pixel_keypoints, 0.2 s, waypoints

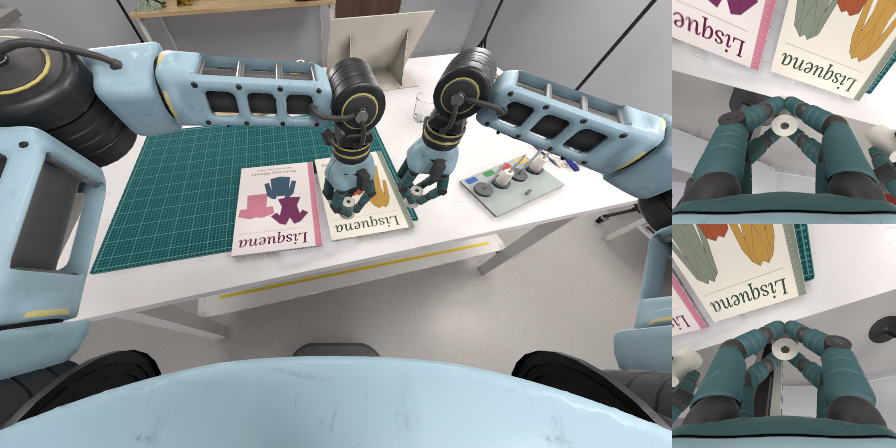R 173 -68 487, 0 54 84, 100 8 -5, 0, tips 19 -6 130, 19 8 131, -19 10 130, -19 -7 130. L 25 -42 470, 1 54 84, 88 -41 25, 0, tips 19 7 131, 19 -7 131, -19 -9 130, -19 10 131. Base. Head 0 57. Camera 559, 0 -54 -84

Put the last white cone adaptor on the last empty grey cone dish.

R598384498572451499584452498t500504499i500493497m500493497r500507497 L513402498t499497499i500506497m500504498r500494498 B517442513
